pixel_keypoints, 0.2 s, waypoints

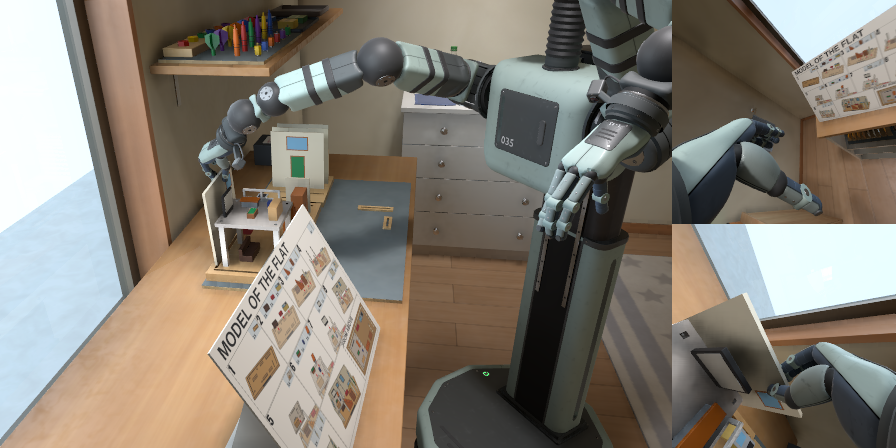R -267 -108 1282, 10 62 78, -98 -7 18, 2, tips 13 31 104, 21 45 106, 6 46 105, -9 36 47. L 286 -10 663, 1 89 46, 87 -24 44, 81, tips 13 10 103, 18 -89 104, 3 -89 105, -11 -90 102. Base. Camera 1458, -1 -89 -46

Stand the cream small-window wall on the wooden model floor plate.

R370375502388433503381432502t502512496i498493497m499493497r500500500 L756341500 B500500500
